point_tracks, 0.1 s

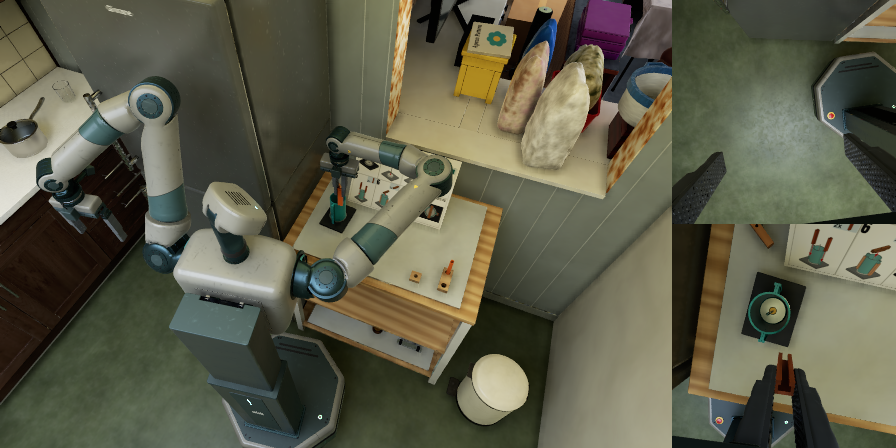R 16 -121 1552, 2 59 81, 94 26 -21, 17. L -716 26 1263, 2 58 81, 98 17 -14, 128. Base. Camera 1445, -2 -59 -81
0: (338.8, 168.6, 1.455)
1: (334.5, 189.6, 1.556)
2: (343.8, 192.0, 1.548)
10: (80.6, 207.4, 1.166)
11: (122.8, 235.6, 1.253)
12: (79.5, 227.4, 1.274)
base: (0.000, 0.000, 0.000)

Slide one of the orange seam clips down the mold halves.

0: (329.5, 165.8, 1.477)
1: (327.9, 186.9, 1.577)
2: (332.6, 188.7, 1.571)
10: (80.3, 207.4, 1.166)
11: (122.6, 235.6, 1.253)
12: (79.3, 227.4, 1.274)
